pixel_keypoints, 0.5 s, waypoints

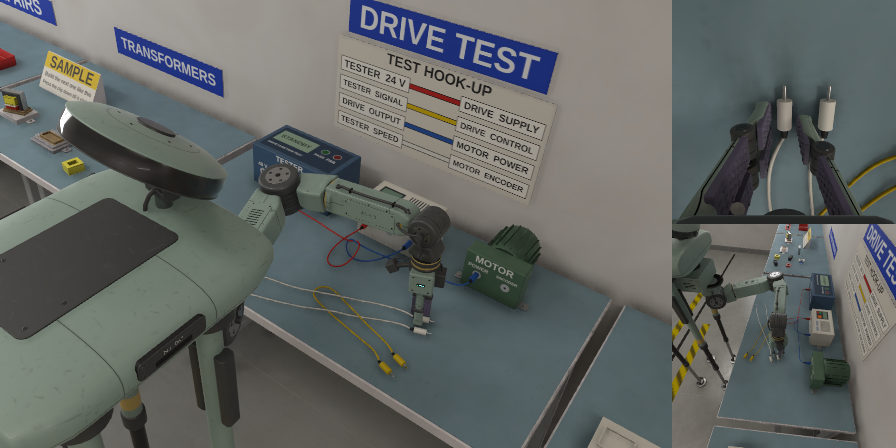R 192 204 1452, 0 80 59, -29 57 -77, 24. Base. Camera 1053, 5 -80 -60

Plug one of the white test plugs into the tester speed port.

R586574502583628495581638508 B500500500
